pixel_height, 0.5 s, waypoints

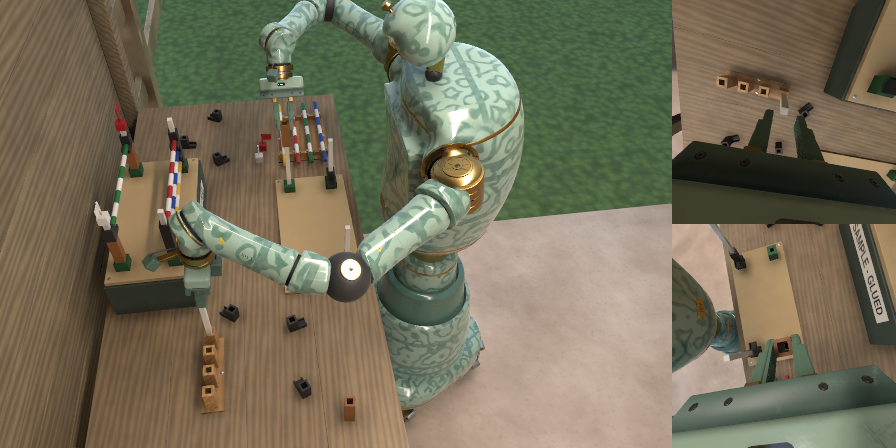R -133 945 1210, 6 87 -49, -99 0 -13, 22. L -276 981 698, -10 99 -1, -13 0 99, 30. Base. Camera 1188, 0 74 67, 100 0 0

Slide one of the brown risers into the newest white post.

R286147166500500500492 L200295200 B500500500
